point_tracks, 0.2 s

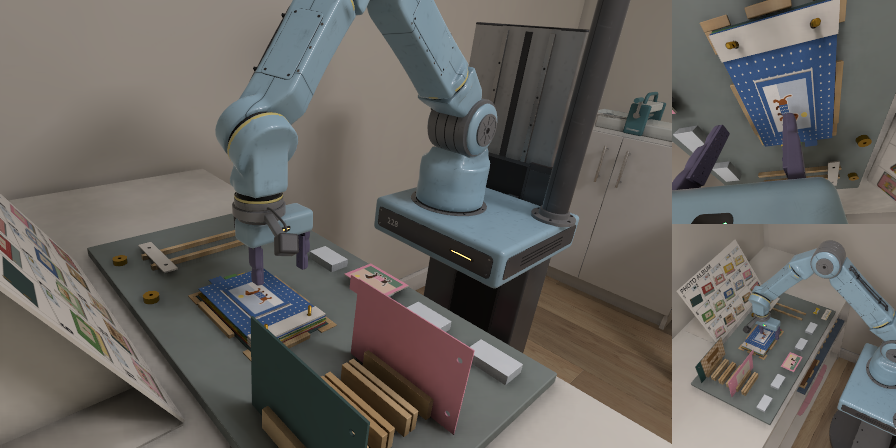R -105 70 651, -4 92 38, -75 23 -62, 66. Base. Camera 410, 6 -91 -41
0: (257.7, 192.1, 0.604)
1: (285.3, 264.5, 0.677)
2: (232.8, 282.7, 0.624)
base: (0.000, 0.000, 0.000)

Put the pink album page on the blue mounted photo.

0: (258.9, 185.4, 0.608)
1: (285.5, 266.8, 0.650)
2: (257.2, 276.9, 0.621)
